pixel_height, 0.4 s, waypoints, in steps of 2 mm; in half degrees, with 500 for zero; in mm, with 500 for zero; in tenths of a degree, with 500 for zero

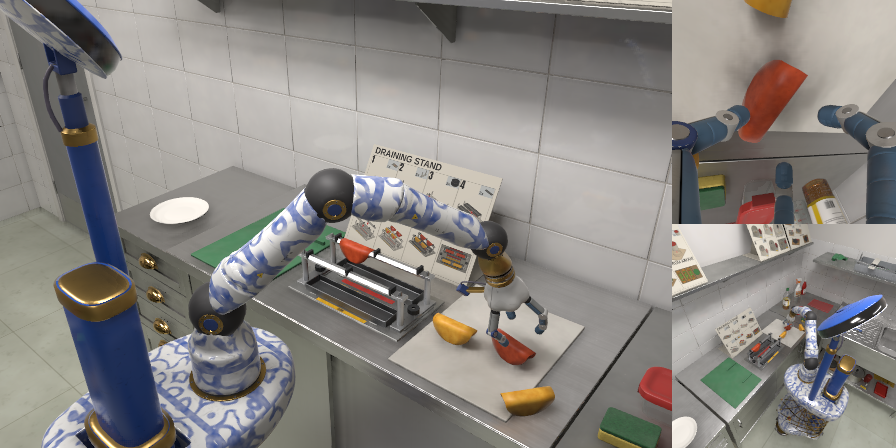R 357 828 1049, 35 93 10, 76 -35 54, 69, tips 0 -43 146, 37 21 146, -37 21 146. Base. Camera 1816, -2 47 88, 100 4 0

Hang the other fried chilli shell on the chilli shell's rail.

R513344470500500500501t500501500i499500500m501500500
